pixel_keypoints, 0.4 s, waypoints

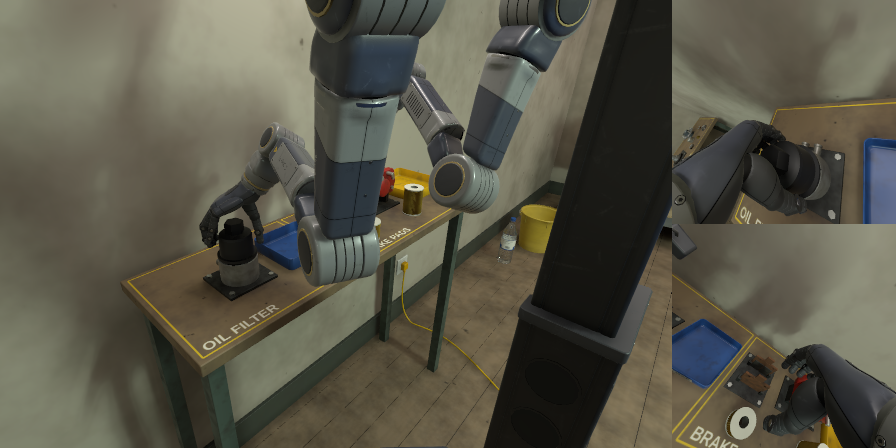R 54 -160 961, 0 90 44, -73 -30 61, 74, tips 15 2 125, 21 91 126, 4 91 125, -12 92 122, -27 90 109. L -217 30 821, 0 90 44, 100 1 -1, 85, tips 15 4 124, 21 -96 126, 4 -95 125, -12 -95 121, -28 -94 108. Base. Camera 496, 0 -90 -44

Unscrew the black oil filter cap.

R521332500536410498506399503t500500499i500500500m500500500r500500500l499503498 L393442498413531460388509535t500497500i500502500m500501500r500500500l500498500 B500500500
